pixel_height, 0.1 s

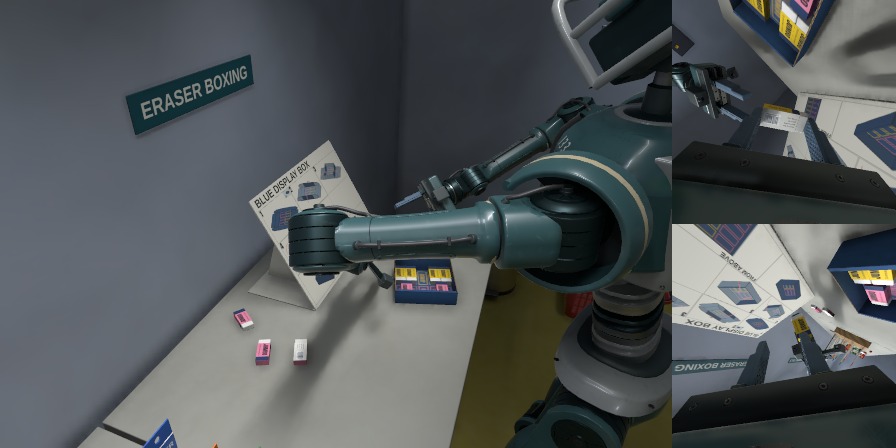R 156 572 1032, -90 24 -37, 43 66 -61, 44. L 79 600 955, 30 38 87, -86 50 9, 59. Base. Camera 728, -1 50 87, 100 3 0

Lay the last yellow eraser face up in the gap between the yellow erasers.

R408215162504488511500 L385236139513513495497 B500500500
